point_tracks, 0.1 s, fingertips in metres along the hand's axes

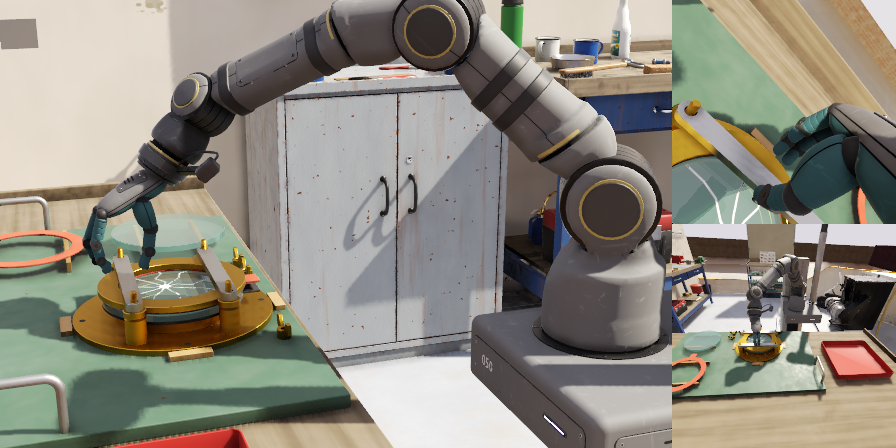R -260 46 1188, -1 96 28, -96 7 -28, 32, tips 13 17 105, 17 61 105, 4 61 106. Base. Camera 476, -1 -96 -29
0: (118.4, 165.4, 1.155)
1: (145.0, 258.9, 1.196)
2: (102.2, 262.5, 1.181)
3 thumb: (0.013, 0.017, 0.105)
4 index: (0.017, 0.061, 0.105)
5 middle: (0.004, 0.061, 0.106)
base: (0.000, 0.000, 0.000)

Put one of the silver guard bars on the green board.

0: (120.0, 178.5, 1.160)
1: (146.3, 271.2, 1.200)
2: (103.8, 274.9, 1.186)
